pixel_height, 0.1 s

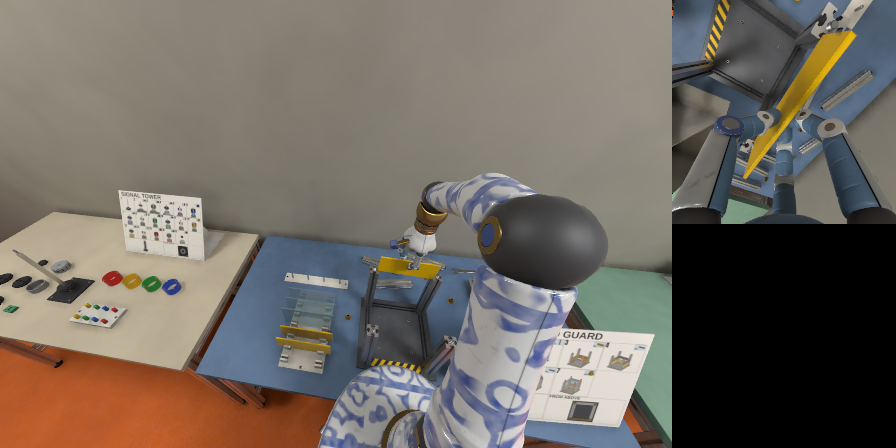R 232 566 439, -6 100 -2, 13 3 99, 1, tips 0 -11 146, 6 4 146, -6 4 146. Base. Camera 854, 0 67 74, 100 0 0

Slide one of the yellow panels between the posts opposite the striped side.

R407264278499500496499t498514492i487489491m512491492 B500500500
